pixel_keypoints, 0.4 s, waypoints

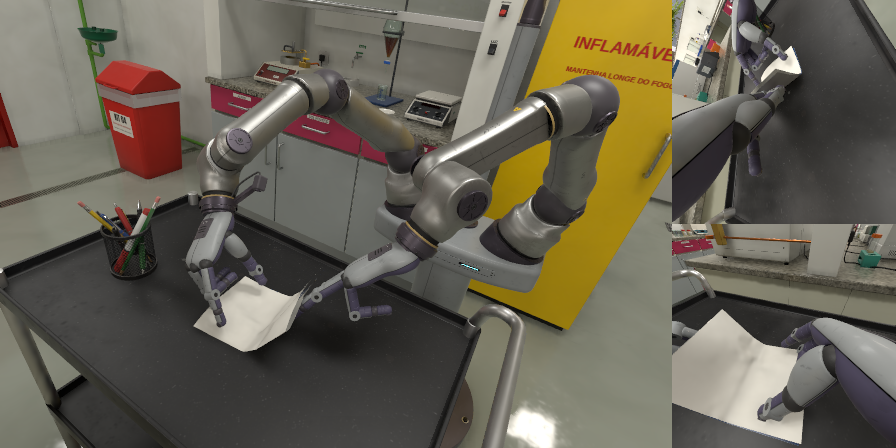R -169 126 645, 40 87 28, -47 45 -76, 62, tips 19 -5 137, 28 111 138, 5 36 99, -11 31 88. L 52 163 595, -1 97 25, 100 3 -8, 34, tips 61 -114 82, 34 -160 104, 6 -170 111, -10 -25 88. Camera 1340, 11 -85 -51

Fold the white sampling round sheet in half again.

R364513505414580508380624502t499501500i500500500m500500500r500500500 L532544500549650499512648500t501500499i500500500m500499500r500500500
